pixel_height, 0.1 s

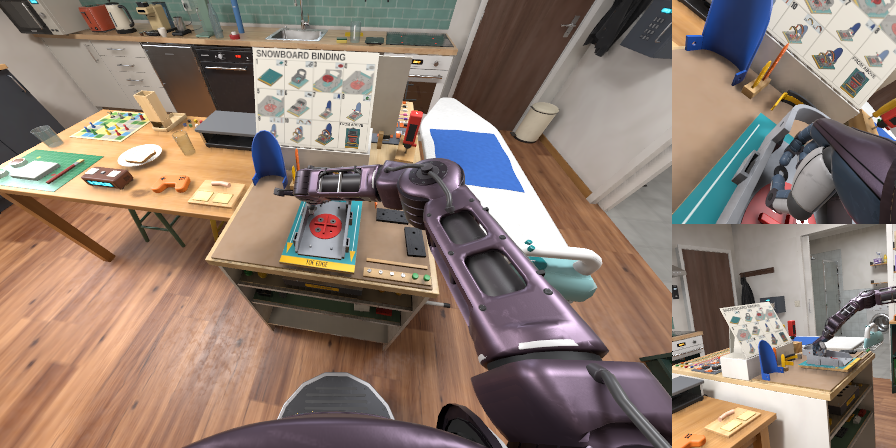R -68 505 483, -8 100 1, 20 1 98, 7, tips 14 23 92, 16 47 92, 5 37 54, -9 34 49, -18 34 44. Base. Head 0 50. Camera 575, 0 77 64, 100 0 0

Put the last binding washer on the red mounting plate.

R315204081493486501493t500503497i501494497m500500500r500500500l500501500 B500500500
